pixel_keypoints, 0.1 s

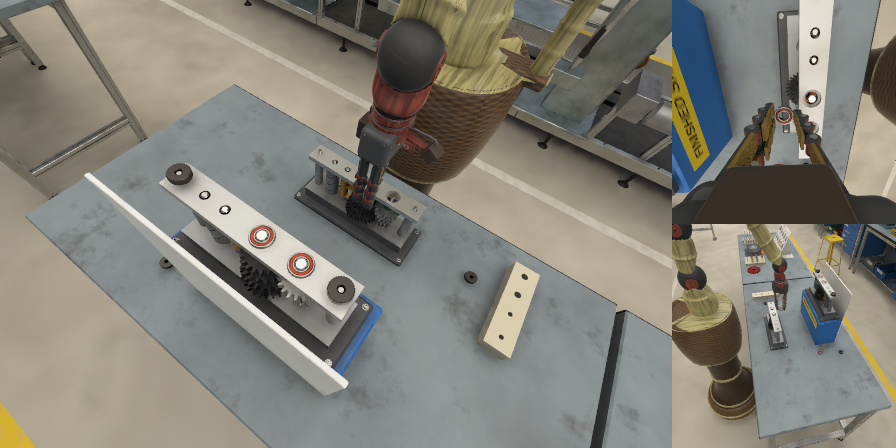R 68 -68 609, -9 51 86, 58 -67 46, 30. Base. Camera 675, 8 -51 -86

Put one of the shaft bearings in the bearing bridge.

R559386502541455513547445490 B500500500
